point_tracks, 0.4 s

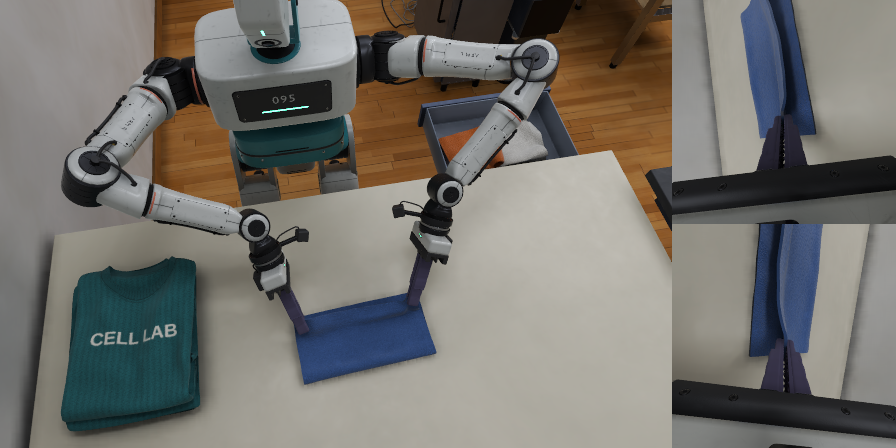R -75 226 1042, 36 86 35, 11 33 -94, 3. L 174 169 1068, -21 93 31, -11 -34 93, 3. Base. Camera 1871, -2 -46 -89
0: (279.0, 280.6, 1.000)
1: (300.8, 322.4, 1.053)
2: (301.2, 328.0, 1.031)
10: (426.0, 249.4, 1.031)
11: (410.3, 295.2, 1.078)
12: (413.0, 300.2, 1.057)
base: (0.000, 0.000, 0.000)

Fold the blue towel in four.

0: (279.6, 278.6, 1.018)
1: (300.7, 321.1, 1.066)
2: (301.0, 325.6, 1.048)
10: (423.3, 247.5, 1.049)
11: (408.8, 293.7, 1.093)
12: (411.0, 297.7, 1.074)
base: (0.000, 0.000, -0.001)
